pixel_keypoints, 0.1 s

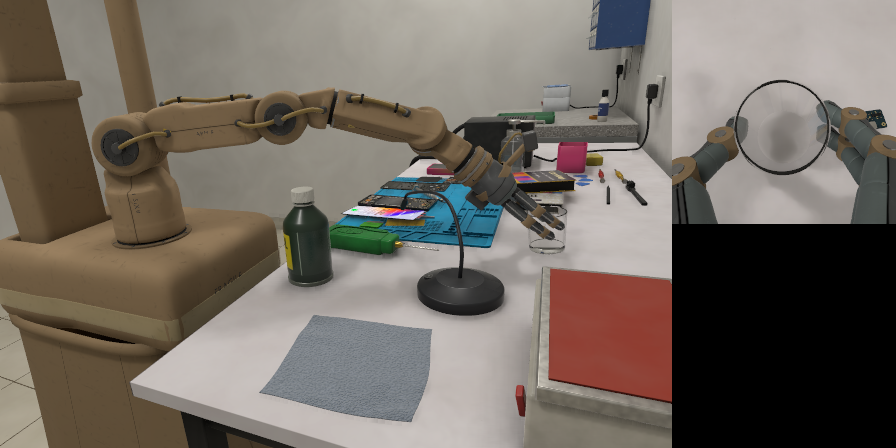R 317 -4 676, 81 59 4, -19 32 -93, 46, tips 0 -32 122, 10 29 123, -10 29 123. Camera 286, -8 -95 -32

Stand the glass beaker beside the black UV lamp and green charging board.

R645428501703491492712508512t500517496i500486497m500486497
